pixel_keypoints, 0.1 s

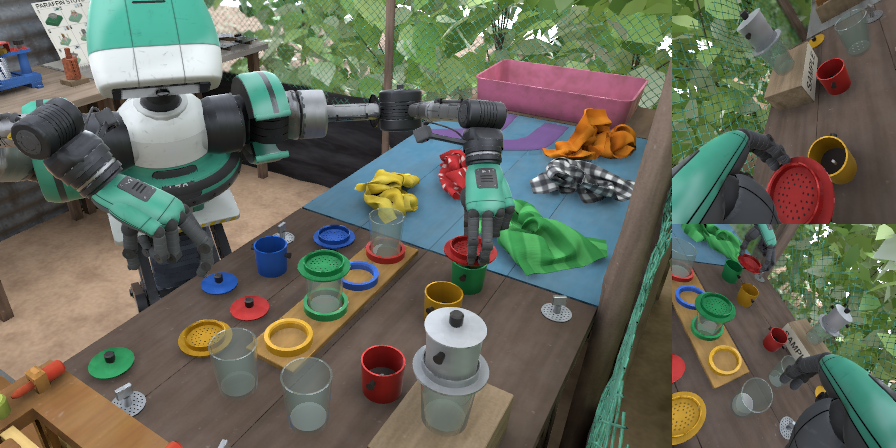R -226 52 759, 1 86 51, 100 4 -9, 81, tips 15 -1 125, 24 95 126, 6 96 126, -10 40 66, -21 39 59. L 234 35 966, 2 87 50, 3 -50 86, 68, tips 15 -4 124, 24 -86 126, 6 -88 125, -10 -40 58, -21 -40 52. Base. Camera 649, -1 -86 -51

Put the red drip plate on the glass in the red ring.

R316437500294554500370558500t500499500i500500500m500500500r500500500l500500500 L616416535610493525609525542t501487500i499506500m500507499r500499499l501500500 B500500500
